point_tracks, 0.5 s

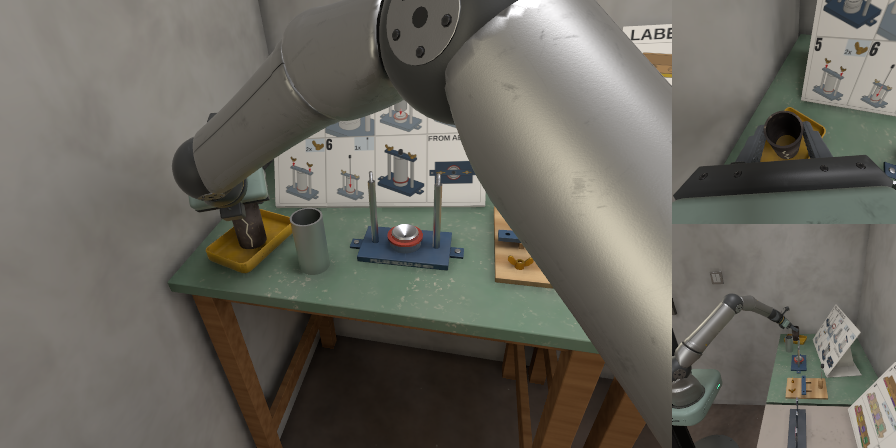R -164 -41 723, -4 12 99, 98 -18 6, 51. Camera 460, -11 -82 -57
0: (224.7, 185.1, 0.604)
1: (219.7, 202.9, 0.721)
2: (260.7, 195.8, 0.725)

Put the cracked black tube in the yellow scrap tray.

0: (225.9, 188.6, 0.607)
1: (214.9, 206.2, 0.723)
2: (266.6, 197.5, 0.728)
